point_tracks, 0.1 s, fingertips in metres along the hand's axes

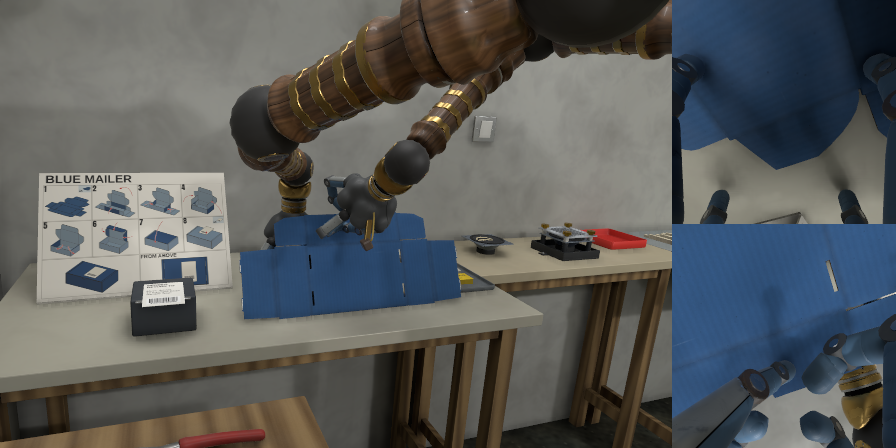R 16 4 1115, -40 41 82, -55 -82 14, 12, tips 0 3 177, 34 0 132, 0 34 132, -34 0 133. L -116 139 1212, -8 96 28, 63 27 -73, 195, tips 0 110 179, 110 0 179, 0 -110 179, -110 0 179. Base. Camera 457, 5 -97 -24
0: (365.5, 201.6, 1.016)
1: (345.7, 230.7, 1.112)
2: (337.9, 219.2, 1.117)
3 thumb: (0.000, 0.003, 0.177)
4 index: (0.034, 0.000, 0.132)
5 middle: (0.000, 0.034, 0.132)
6 ring: (-0.034, 0.000, 0.133)
10: (290.9, 233.3, 1.178)
11: (314.1, 295.8, 1.133)
12: (265.2, 264.8, 1.290)
13 thumb: (0.000, 0.110, 0.179)
14 index: (0.110, 0.000, 0.179)
15 middle: (0.000, -0.110, 0.179)
16 ring: (-0.110, 0.000, 0.179)
base: (0.000, 0.000, 0.000)

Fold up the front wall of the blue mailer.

0: (374.2, 196.1, 0.975)
1: (352.6, 226.8, 1.071)
2: (344.1, 214.3, 1.076)
3 thumb: (0.000, 0.000, 0.178)
6 ring: (-0.034, 0.000, 0.132)
10: (291.8, 235.7, 1.176)
11: (313.9, 299.1, 1.135)
12: (265.1, 265.4, 1.290)
